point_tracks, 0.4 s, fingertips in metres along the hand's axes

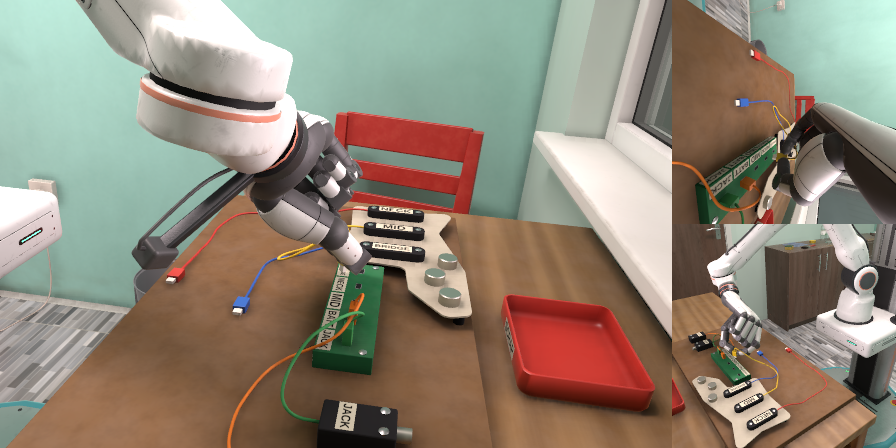R 14 33 593, 61 60 53, -38 -37 85, 0, tips 23 50 154, 26 80 158, 9 64 89, -14 61 79, -31 60 72. Base. Camera 1106, 6 -92 -40
0: (274.0, 183.0, 0.529)
1: (351.5, 257.3, 0.584)
2: (344.1, 249.5, 0.601)
3 thumb: (0.023, 0.050, 0.154)
4 index: (0.026, 0.080, 0.158)
5 middle: (0.009, 0.064, 0.089)
6 ring: (-0.014, 0.061, 0.079)
7 little: (-0.031, 0.060, 0.072)
base: (0.000, 0.000, 0.000)

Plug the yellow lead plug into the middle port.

0: (296.6, 170.0, 0.526)
1: (353.1, 254.4, 0.591)
2: (342.1, 248.1, 0.606)
3 thumb: (0.026, 0.061, 0.150)
4 index: (0.028, 0.069, 0.152)
6 ring: (-0.015, 0.061, 0.079)
7 little: (-0.030, 0.059, 0.073)
